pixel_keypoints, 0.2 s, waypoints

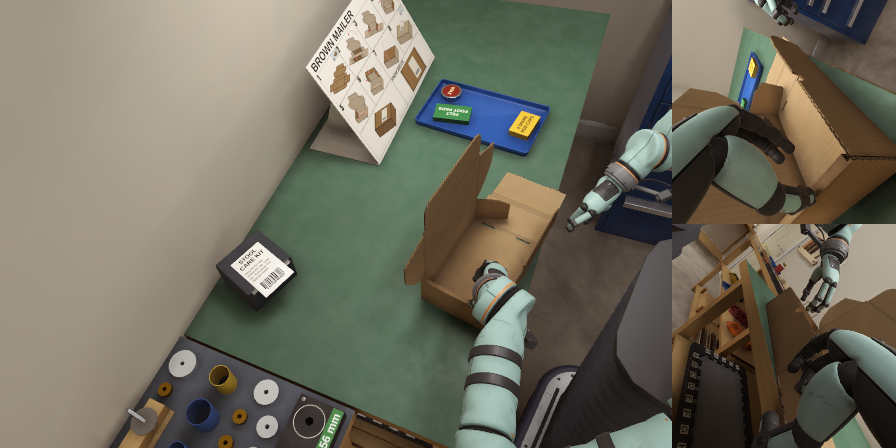R 495 8 1118, -27 65 71, -79 27 -55, 29, tips 13 11 90, 13 67 91, 5 37 62. L 259 123 993, -23 39 89, -45 77 -45, 36, tips 13 -14 105, 18 -63 106, 3 -62 105. Base. Camera 996, -13 -58 -81

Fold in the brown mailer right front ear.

R773444500744498502730509499t500500501i500500500m500500500 L668539507638601502644567502t500499500i500500500m500500500 B500500500
